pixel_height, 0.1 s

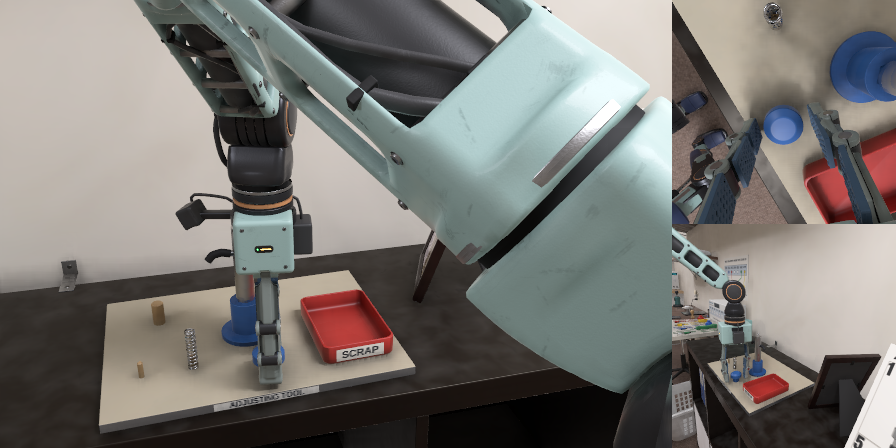R -81 424 643, -1 100 1, -9 -1 100, 55. Camera 466, 0 38 92, 100 1 0

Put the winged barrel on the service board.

R269346047500500500500
